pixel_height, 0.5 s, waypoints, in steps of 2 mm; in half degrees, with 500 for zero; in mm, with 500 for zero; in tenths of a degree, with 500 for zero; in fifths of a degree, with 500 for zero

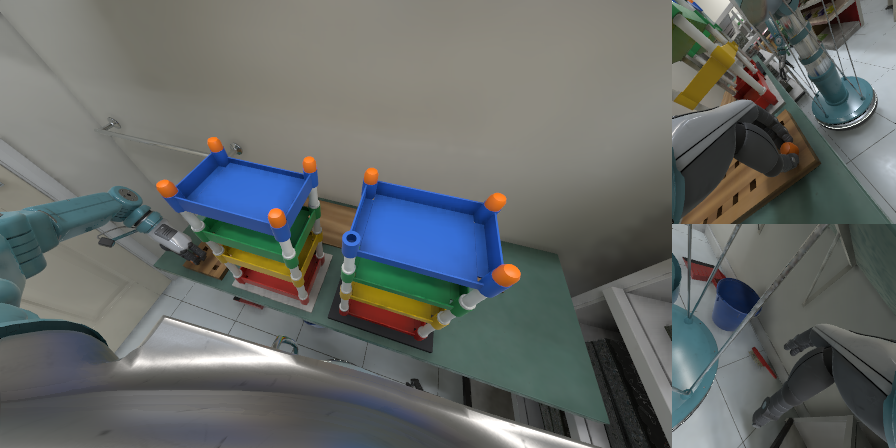R 239 859 -40, 5 100 3, -14 -2 99, 96, tips 15 -12 123, 21 106 124, 4 106 125. L -430 602 320, 4 100 -2, -95 5 31, 17, tips 15 -31 124, 21 -63 125, 4 -64 125. Base. Head 14 53. Camera 1459, 0 80 60, 100 0 0

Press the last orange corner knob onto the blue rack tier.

R416408300t500500500i500500500 L190252440500500500485t501494499i500505499m500502500 B500500500 E500500
